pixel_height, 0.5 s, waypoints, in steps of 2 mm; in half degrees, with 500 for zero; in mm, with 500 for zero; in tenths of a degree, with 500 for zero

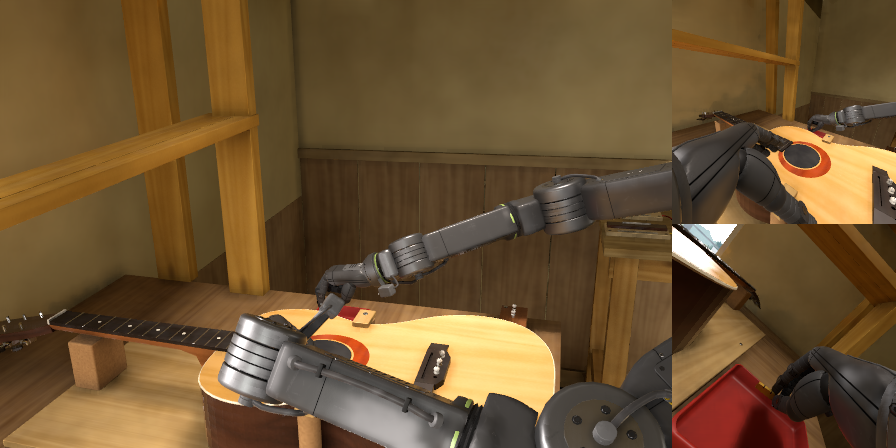R -38 550 1139, -40 90 13, -86 -43 29, 0, tips 12 34 104, 19 45 105, 5 46 105, -8 36 47, -18 35 43. L -43 403 708, 50 68 53, 61 16 -78, 81, tips 13 10 103, 18 -89 104, 3 -90 105, -11 -90 102, -24 -88 86. Base. Camera 1479, -1 32 95, 100 4 0

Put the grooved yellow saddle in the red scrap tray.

R326324448t501509497i500496498m499495498r500499501l500500500 L312353538 B500500500
